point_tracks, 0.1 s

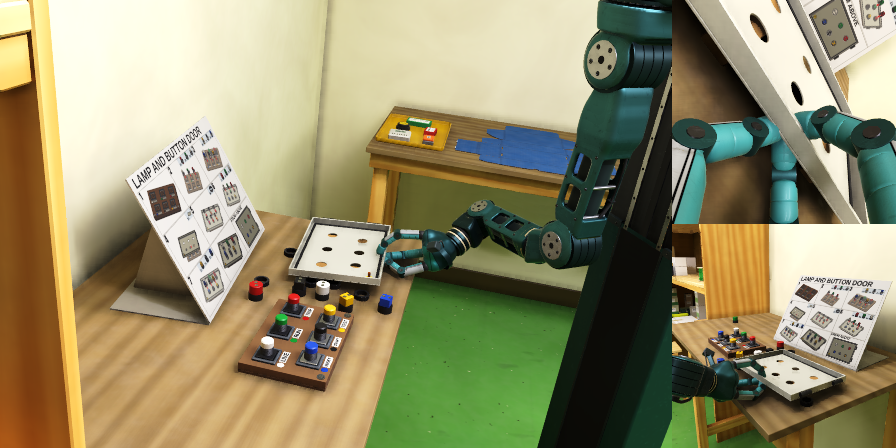R 103 71 1483, -98 12 19, 1 -80 60, 2, tips 0 -8 147, 10 6 148, -6 4 148. Base. Camera 696, 9 -90 -42
0: (435.5, 248.9, 1.460)
1: (381.5, 259.1, 1.476)
2: (381.2, 251.0, 1.489)
3: (0.000, -0.008, 0.147)
4: (0.010, 0.006, 0.148)
5: (-0.006, 0.004, 0.148)
base: (0.000, 0.000, 0.000)

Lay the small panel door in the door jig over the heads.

0: (436.6, 248.9, 1.461)
1: (382.0, 256.3, 1.475)
2: (382.0, 248.8, 1.486)
3: (0.000, 0.000, 0.143)
4: (-0.008, -0.004, 0.137)
5: (0.009, -0.006, 0.136)
